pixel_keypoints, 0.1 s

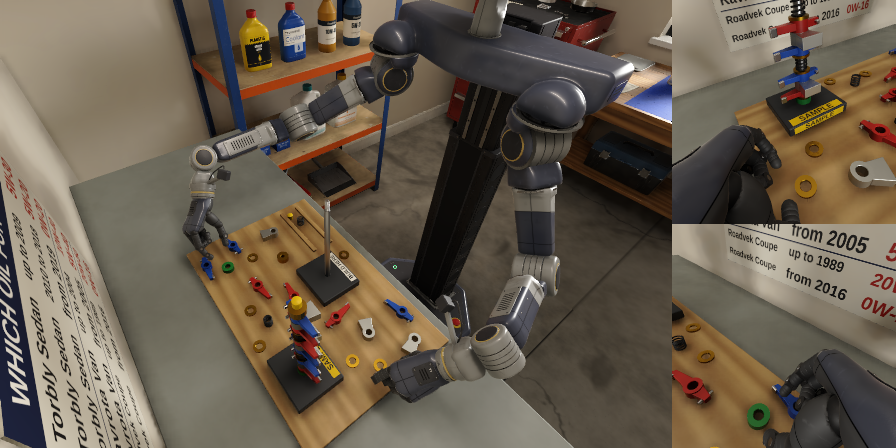R -316 65 955, 39 80 46, -53 60 -60, 24, tips 15 19 124, 15 73 126, 6 44 74, -10 40 66, -21 39 60. L 118 302 761, -23 32 92, 89 -32 33, 22, tips 17 -21 106, 17 -73 107, 6 -43 74, -10 -40 67, -22 -39 60. Base. Camera 808, 1 -70 -72

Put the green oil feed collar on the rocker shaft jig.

R359492507390539504380552509t500500500i500500500m500500499r500500500l500500500 L579716500563703501545719499t500500500i500500501m500500500r500499500l500500500 B500500500
